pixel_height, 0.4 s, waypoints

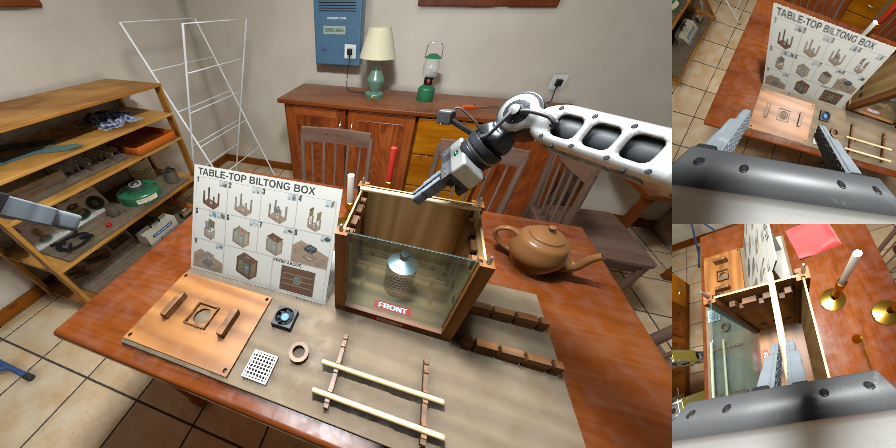R 174 303 444, -56 81 17, 31 1 95, 9. L -383 204 254, 13 82 56, 98 0 -22, 90. Base. Camera 608, 0 65 76, 100 0 0

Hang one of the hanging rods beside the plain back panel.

R418197293501501500491 L033214405 B500500500
